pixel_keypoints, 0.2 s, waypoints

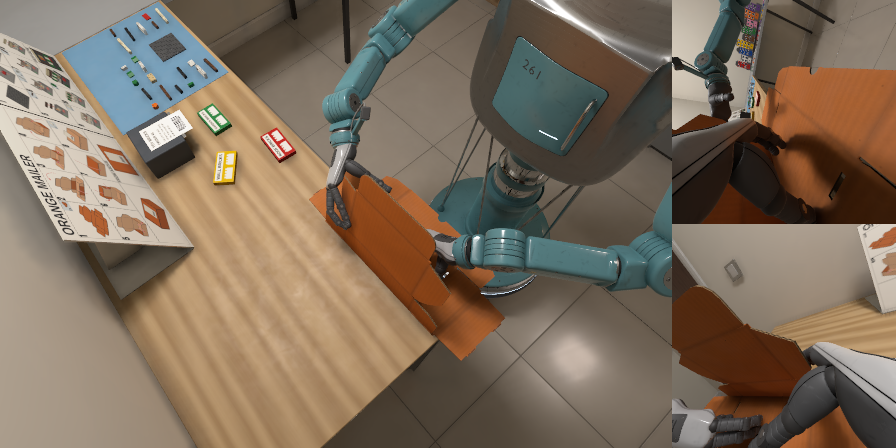R 63 -38 897, 64 77 5, -76 64 -12, 96, tips 15 -12 123, 22 103 125, 4 106 125. L 168 94 921, -40 64 65, 59 73 -35, 84, tips 15 3 124, 22 -96 125, 4 -96 125. Base. Camera 892, -6 -44 -89

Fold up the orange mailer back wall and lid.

R489416519544449534510503521t500500500i500502500m500500500 L607516519591588523565543518t517495501i507504501m500500500 B500500500
